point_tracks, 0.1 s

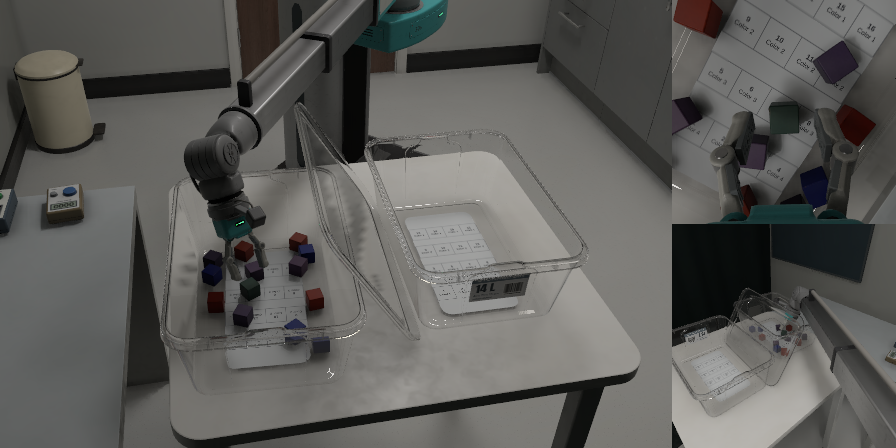R -145 74 1190, 27 92 27, -76 38 -53, 42. Camera 1578, 0 -80 -60
0: (225.9, 200.5, 1.158)
1: (263.6, 259.9, 1.206)
2: (232.9, 275.2, 1.173)

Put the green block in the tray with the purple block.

0: (224.0, 186.0, 1.141)
1: (262.5, 246.9, 1.189)
2: (231.4, 262.0, 1.156)
